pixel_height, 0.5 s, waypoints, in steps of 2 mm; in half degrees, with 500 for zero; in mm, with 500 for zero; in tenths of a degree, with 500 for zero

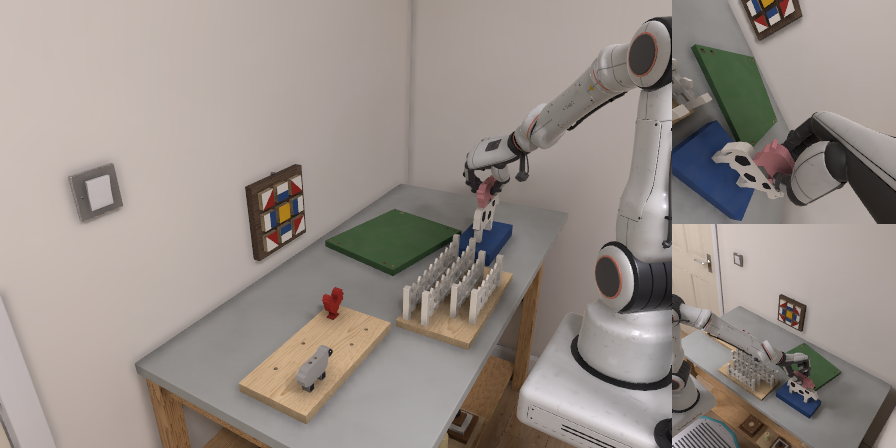R 405 515 1330, 24 84 48, -84 -7 53, 11, tips 20 51 175, 33 83 177, 8 84 177, -14 61 79, -31 60 72. Base. Camera 1453, -2 41 91, 100 4 0

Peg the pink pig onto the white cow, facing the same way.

R487189468500500500506t500497500i500503500m500503500r499500500l501500500 B500500500
